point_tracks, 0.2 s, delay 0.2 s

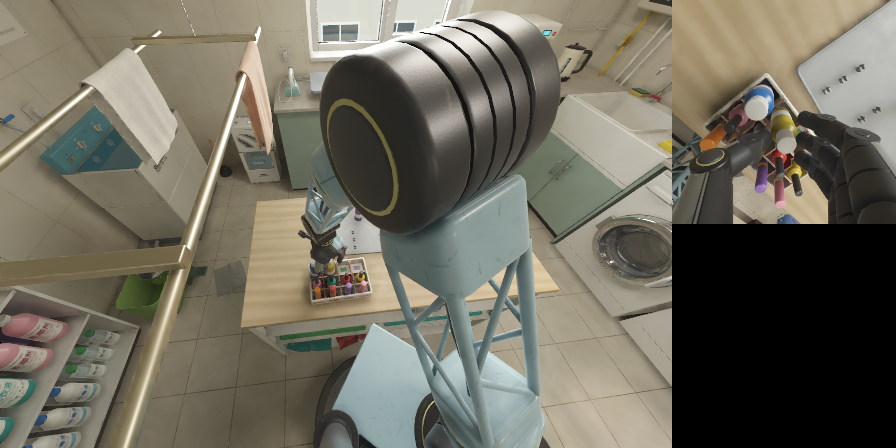R -27 140 845, 5 52 85, 52 -74 42, 31, tips 0 -28 176, 30 26 178, 0 26 178, -30 26 178. Base. Head 31 53. Camera 875, 0 -60 -80
0: (325.0, 246.3, 0.743)
1: (324.1, 265.9, 0.834)
2: (331.5, 254.8, 0.855)
3: (0.000, -0.028, 0.176)
4: (0.030, 0.026, 0.178)
5: (0.000, 0.026, 0.178)
6: (-0.030, 0.026, 0.178)
base: (0.000, 0.000, 0.000)
head: (0.539, 0.930)

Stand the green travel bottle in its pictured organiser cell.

0: (325.2, 241.7, 0.722)
1: (324.2, 262.4, 0.813)
2: (332.0, 250.8, 0.835)
3: (0.000, -0.029, 0.176)
4: (0.030, 0.028, 0.178)
6: (-0.030, 0.027, 0.178)
head: (0.537, 0.929)
